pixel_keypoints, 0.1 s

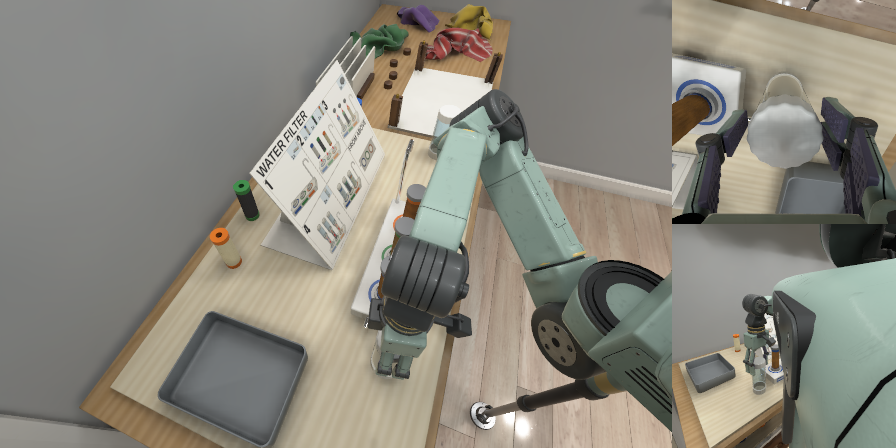R 94 198 531, 2 59 81, -18 80 -58, 72. Base. Camera 685, -2 -59 -81

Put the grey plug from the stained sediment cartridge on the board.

R571618418560621437556709430 B500500500
